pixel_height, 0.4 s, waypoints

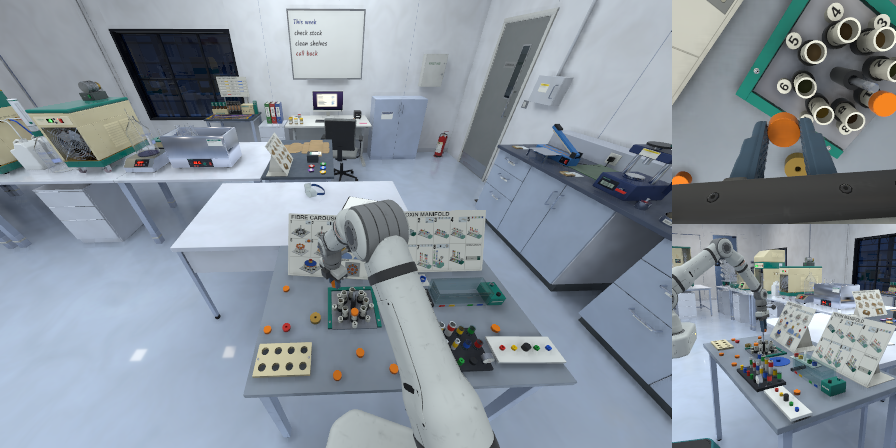R -5 732 579, 7 100 6, 66 0 -75, 28. Base. Camera 857, 0 60 80, 100 0 0

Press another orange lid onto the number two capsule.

R352286165500500499487 B500500500
